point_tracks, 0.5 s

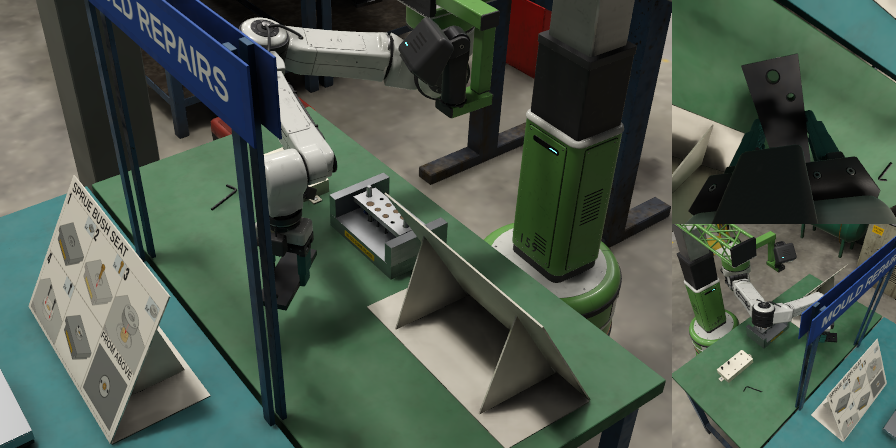R -91 92 1699, 3 79 61, -95 -17 27, 58. Base. Camera 2103, -3 -79 -61
0: (282.3, 221.5, 1.626)
1: (305.9, 276.5, 1.689)
2: (267.0, 268.6, 1.710)
base: (0.000, 0.000, 0.000)

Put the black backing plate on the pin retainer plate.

0: (260.9, 191.6, 1.655)
1: (283.4, 244.4, 1.723)
2: (248.5, 241.7, 1.733)
